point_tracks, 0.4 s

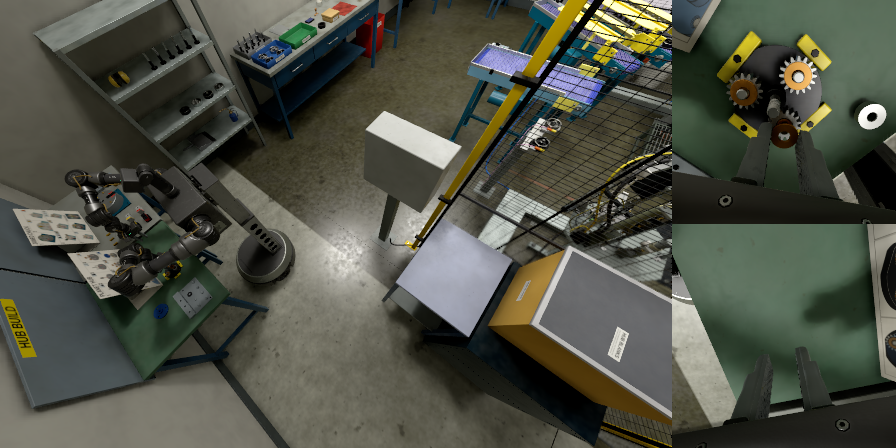R -1268 92 1487, 9 43 90, -65 71 -28, 24. L -1049 271 1442, 9 43 90, 17 -90 41, 25. Base. Camera 2245, -9 -43 -90
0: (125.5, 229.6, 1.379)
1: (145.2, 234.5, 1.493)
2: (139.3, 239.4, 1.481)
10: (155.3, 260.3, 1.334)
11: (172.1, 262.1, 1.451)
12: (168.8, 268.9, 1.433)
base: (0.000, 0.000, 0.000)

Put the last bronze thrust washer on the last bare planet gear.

0: (125.5, 229.6, 1.379)
1: (145.2, 234.5, 1.493)
2: (139.3, 239.3, 1.481)
10: (157.4, 260.9, 1.348)
11: (173.3, 263.6, 1.462)
12: (171.0, 268.5, 1.449)
